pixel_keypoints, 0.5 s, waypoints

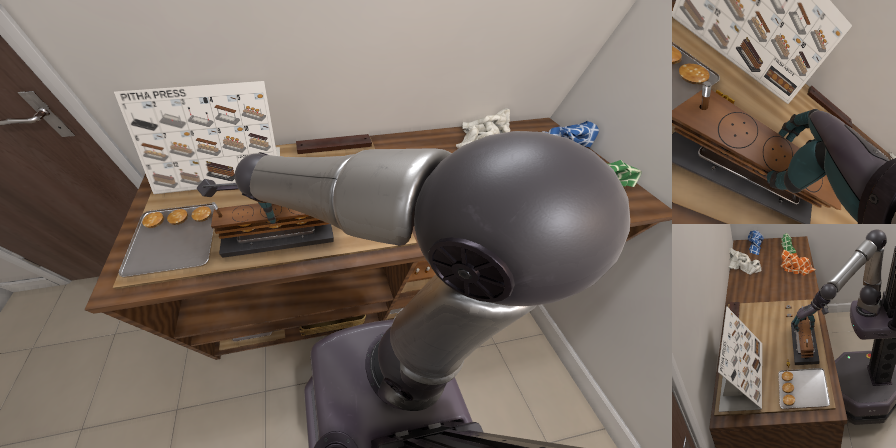R -167 -42 634, -3 60 80, -17 -79 58, 55, tips 15 10 124, 24 80 125, 6 80 125, -11 43 56, -22 42 51. Base. Camera 599, 0 -61 -79

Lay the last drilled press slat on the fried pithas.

R426422502436494495435456507t500496500i500508500m500509500r500498506l500499503 B500500500
